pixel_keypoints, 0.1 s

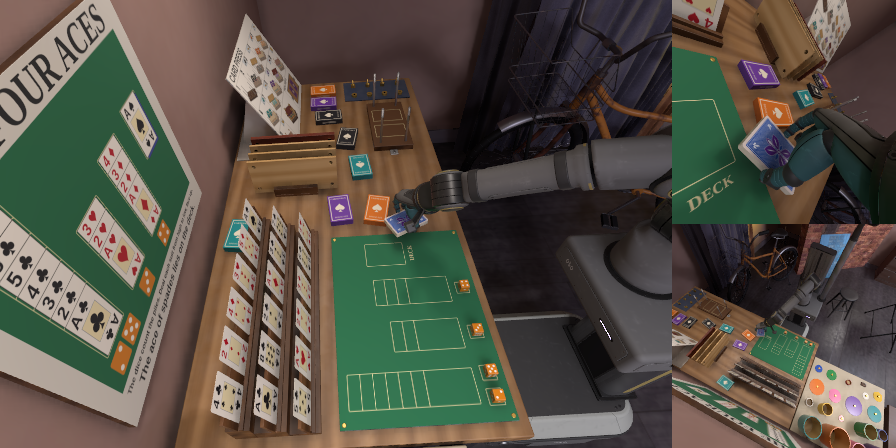R 167 -11 842, 12 60 79, -46 -67 58, 35, tips 12 8 104, 13 72 105, 5 38 53. Base. Camera 1524, -4 -64 -77

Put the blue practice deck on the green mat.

R554466471557527476552507469t500510499i500489499m500500500 B500500500
